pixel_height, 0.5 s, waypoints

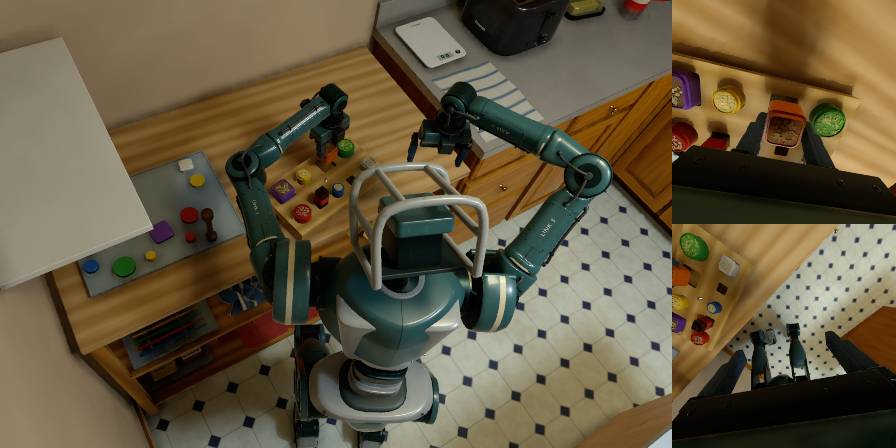R 342 1007 816, 0 100 1, 100 0 0, 110. L 91 1201 988, 1 100 1, 73 -1 69, 47. Base. Camera 1299, 8 85 52, 100 -10 0

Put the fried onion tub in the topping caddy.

R433159291 L325156065500500500490 B500500500
